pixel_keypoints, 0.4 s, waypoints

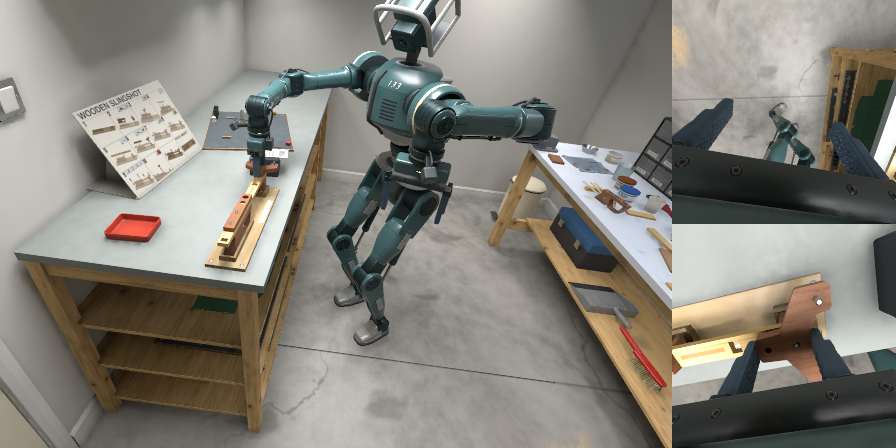R -256 -184 1193, -11 81 58, 8 -57 81, 56. L 167 -30 795, -10 81 58, -94 -27 22, 110. Base. Camera 690, 10 -81 -58

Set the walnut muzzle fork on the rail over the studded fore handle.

R422366500420423504425410496 B500500500
